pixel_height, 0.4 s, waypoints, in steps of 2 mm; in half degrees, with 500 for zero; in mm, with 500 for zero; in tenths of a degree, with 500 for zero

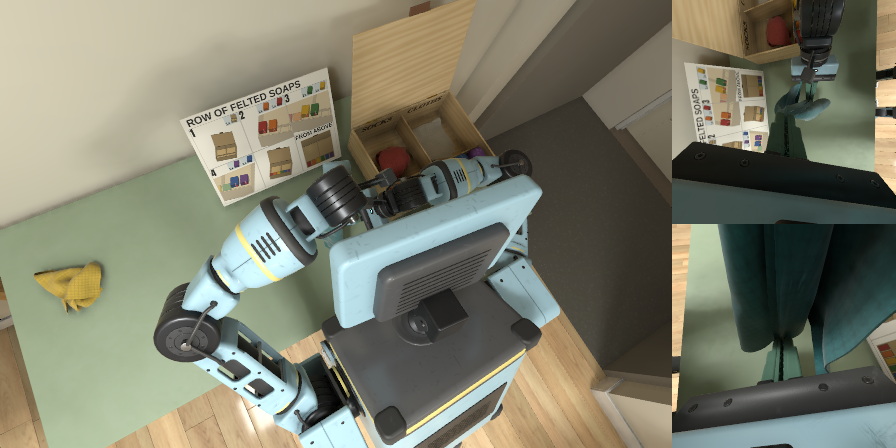R 113 907 293, -71 69 -14, -39 -22 89, 2. L 79 655 277, 14 90 41, 15 39 -91, 2. Base. Camera 1868, 10 95 30, 99 -10 0

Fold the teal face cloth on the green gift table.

R345221481506501484501 L328201602494498498501 B500500500
